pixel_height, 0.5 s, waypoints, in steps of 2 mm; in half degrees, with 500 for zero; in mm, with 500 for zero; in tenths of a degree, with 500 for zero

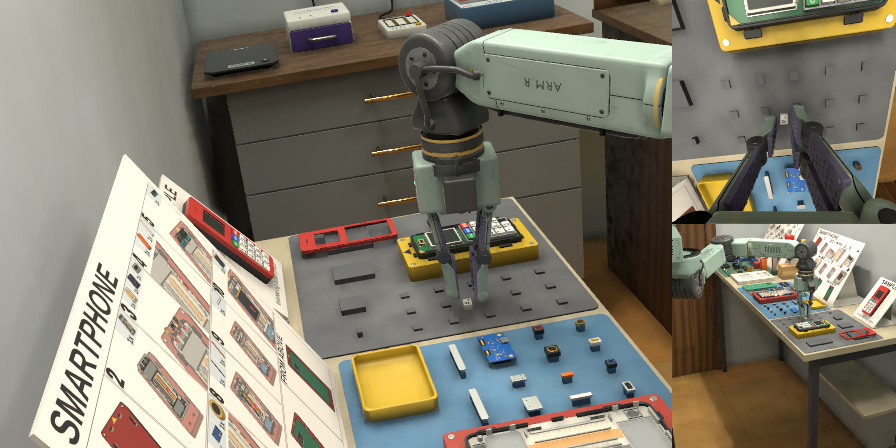R 77 463 878, 0 100 0, 100 0 -2, 16. Base. Camera 1259, -6 39 92, 99 14 0

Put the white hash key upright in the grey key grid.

R465289392500500500500 B500500500
